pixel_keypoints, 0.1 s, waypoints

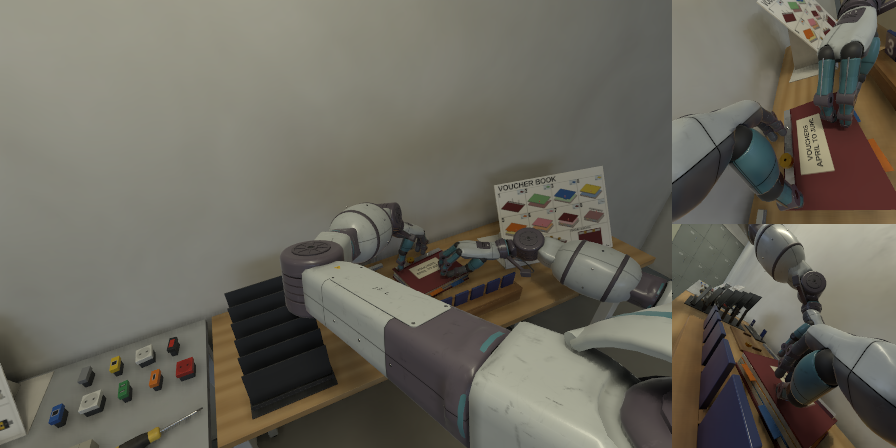R 376 158 1065, -48 65 59, -85 -51 -13, 6, tips 21 46 153, 33 71 155, 9 72 154. L 268 117 1131, 10 83 54, -71 44 -55, 98, tips 21 3 153, 34 -116 155, 9 -116 154. Base. Camera 822, -10 -83 -55

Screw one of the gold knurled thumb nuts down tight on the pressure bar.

R636540504614575504605567503t497485503i501500501m500500500 L575505501565558503582535498t500499500i500500500m500500500 B499500501
